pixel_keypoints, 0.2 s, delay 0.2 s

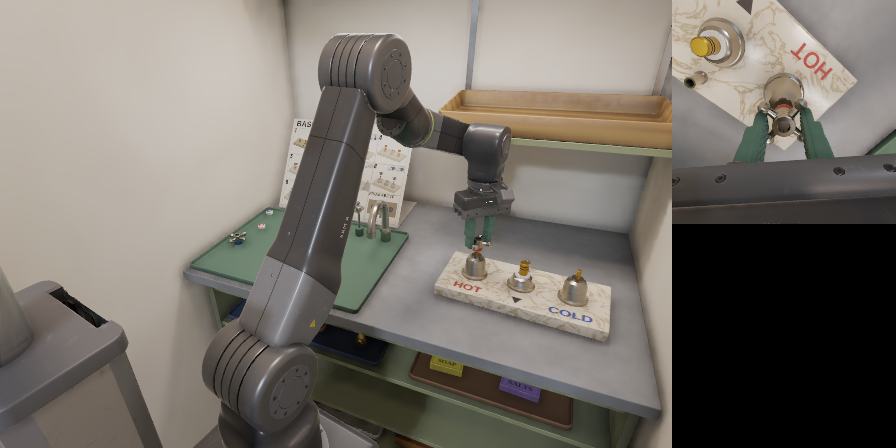R 316 38 938, 6 88 46, -97 17 -19, 31. Camera 609, -6 -88 -47

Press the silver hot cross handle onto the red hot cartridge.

R644459507647529506631534508
